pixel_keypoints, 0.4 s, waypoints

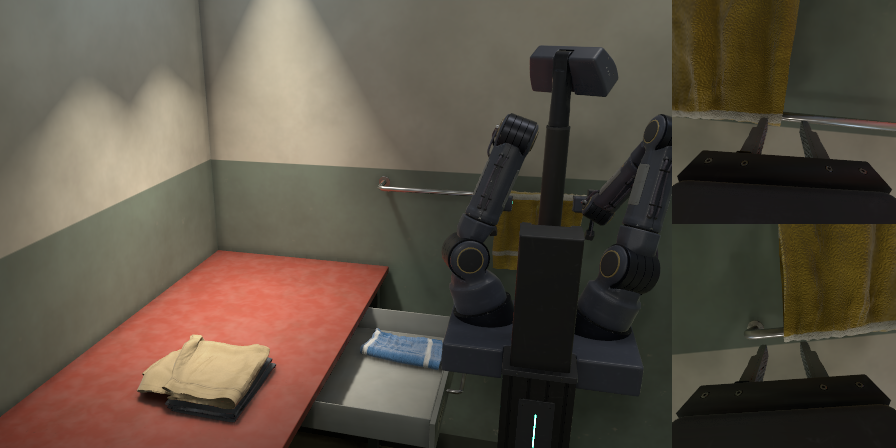R 796 -72 2070, 24 -15 96, -97 -6 23, 46. L 526 -79 2151, 32 -11 94, -95 -8 31, 46. Base. Camera 1768, -2 -95 -32

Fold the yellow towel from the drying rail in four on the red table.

R753479510759468508735466509 L657474508650463507671465507 B500500500
